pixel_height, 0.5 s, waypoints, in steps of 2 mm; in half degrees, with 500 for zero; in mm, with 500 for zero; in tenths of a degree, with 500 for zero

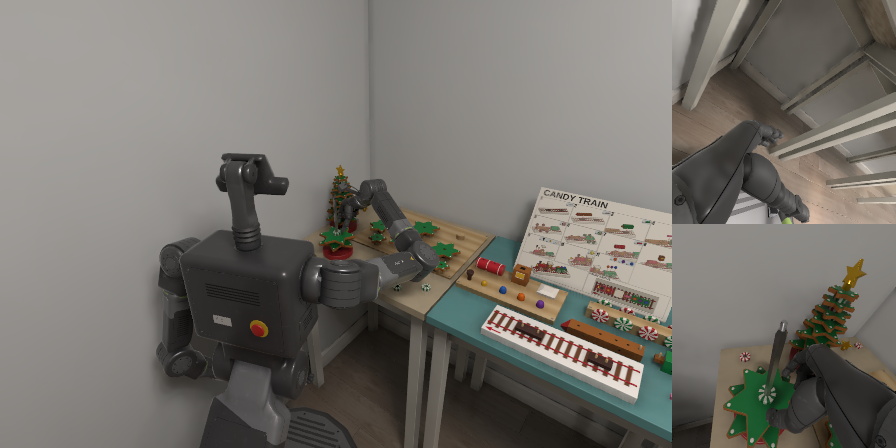R -19 697 1243, -39 91 -10, -25 0 97, 34, tips 15 11 125, 15 78 126, 7 44 68, -10 40 61, -22 40 54. L -187 1177 908, 85 22 -48, -39 -33 -86, 96, tips 15 12 123, 21 -106 124, 4 -106 125, -13 -107 122, -28 -104 102. Base. Camera 1670, -3 49 87, 100 6 0

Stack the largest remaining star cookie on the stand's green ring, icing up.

R381218482499569500535t500478499i500525499m499499507r500500505l501499505 L302384247500500500500 B500500500
